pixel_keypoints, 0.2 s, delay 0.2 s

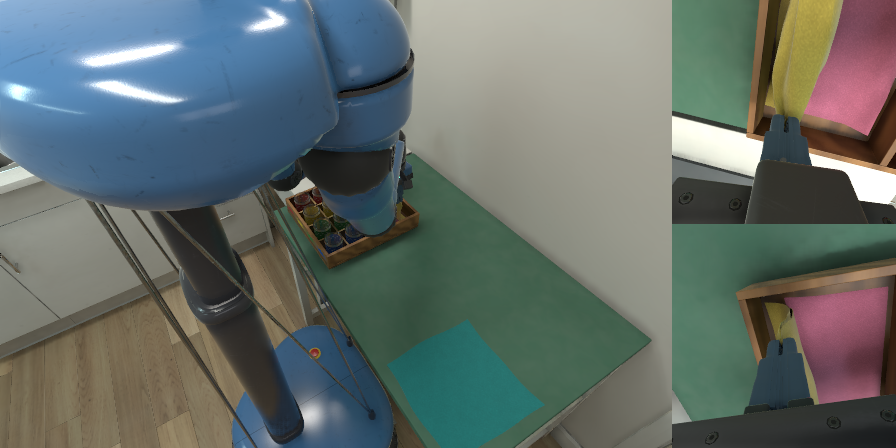R 191 -82 1195, 19 63 75, -85 49 -19, 2. L 96 -200 1318, 19 63 75, -85 49 -19, 2. Base. Camera 920, -7 -70 -71

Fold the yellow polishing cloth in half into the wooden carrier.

R551426503559465504550472502 L517379503518423502525417504 B500500500
